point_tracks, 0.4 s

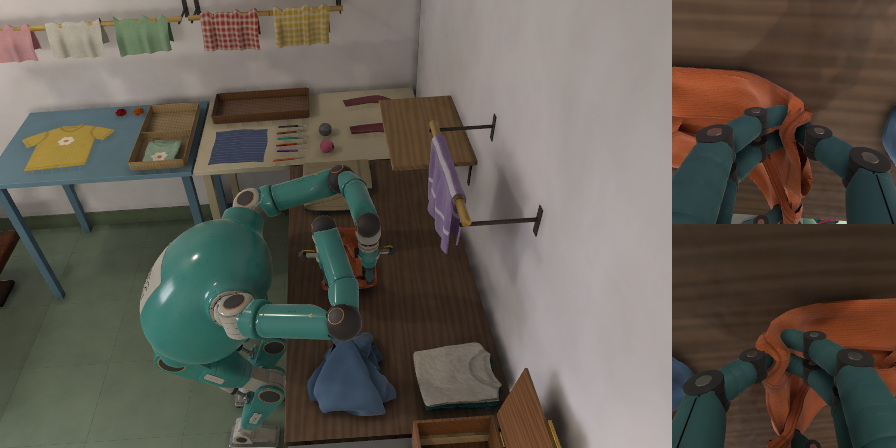R -21 175 1739, 5 70 71, 0 -71 70, 0, tips 0 -12 146, 12 5 147, -12 5 146. L 102 167 1738, 5 70 71, 1 71 -70, 0, tips 0 13 145, 12 -3 146, -12 -3 146. Base. Camera 2170, -5 -74 -67
0: (325.7, 253.6, 1.654)
1: (328.1, 281.6, 1.732)
2: (328.1, 276.6, 1.746)
3: (0.000, -0.012, 0.146)
4: (0.012, 0.005, 0.147)
5: (-0.012, 0.005, 0.146)
10: (367.5, 250.9, 1.652)
11: (368.0, 279.1, 1.731)
12: (367.6, 274.1, 1.745)
13: (0.000, 0.013, 0.145)
14: (0.012, -0.003, 0.146)
15: (-0.012, -0.003, 0.146)
base: (0.000, 0.000, 0.000)

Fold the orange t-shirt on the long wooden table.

0: (325.6, 239.5, 1.664)
1: (328.1, 268.9, 1.739)
2: (328.2, 264.1, 1.754)
3: (0.000, 0.004, 0.139)
4: (0.012, -0.007, 0.141)
5: (-0.012, -0.007, 0.141)
10: (367.1, 236.7, 1.663)
11: (367.8, 266.4, 1.738)
12: (367.5, 261.7, 1.753)
13: (0.000, 0.000, 0.139)
14: (0.012, 0.008, 0.141)
15: (-0.012, 0.007, 0.141)
